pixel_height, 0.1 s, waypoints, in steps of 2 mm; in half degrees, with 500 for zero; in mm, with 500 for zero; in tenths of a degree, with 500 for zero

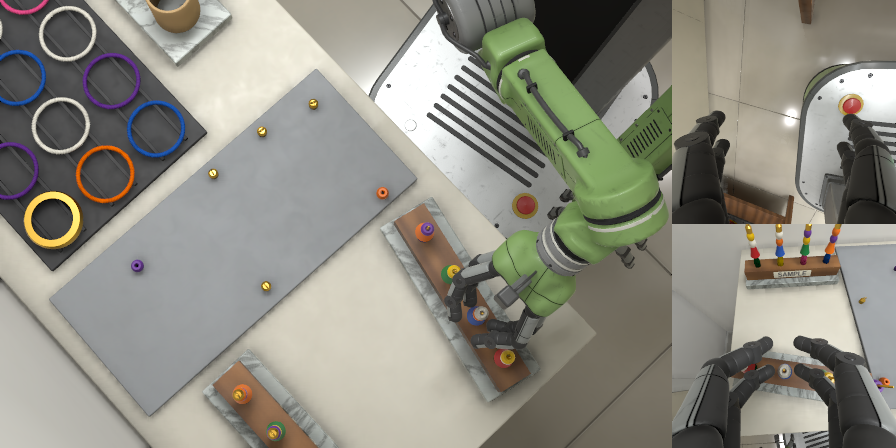R 159 1237 69, -48 77 -42, -65 0 76, 22, tips 18 -19 147, 18 19 147, -18 19 147, -18 -19 146. L 427 1753 245, 18 98 -10, -79 20 57, 126, tips 18 74 147, 18 -74 147, -18 -74 147, -18 74 147. Base. Camera 2146, 0 99 14, 100 0 0

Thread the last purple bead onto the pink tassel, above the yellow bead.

R473317462500500500501t500500500i500500500m500500500r500500500 L595228196 B500500500
